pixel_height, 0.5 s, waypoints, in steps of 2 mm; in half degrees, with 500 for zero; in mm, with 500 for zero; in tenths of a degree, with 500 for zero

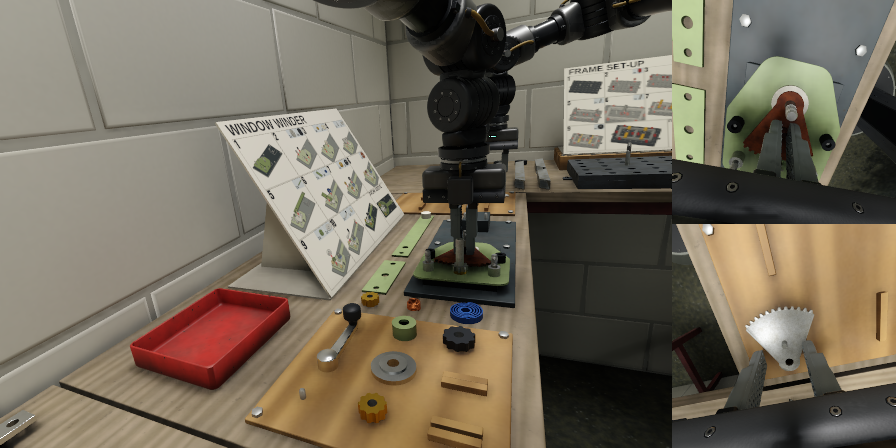R 374 210 942, 0 100 0, -91 0 42, 40. L 174 221 543, 0 100 0, 91 0 -42, 7. Base. Camera 1126, -3 29 96, 99 11 0

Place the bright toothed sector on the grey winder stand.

R491183451500500500477 L463244452500500500493 B500500500
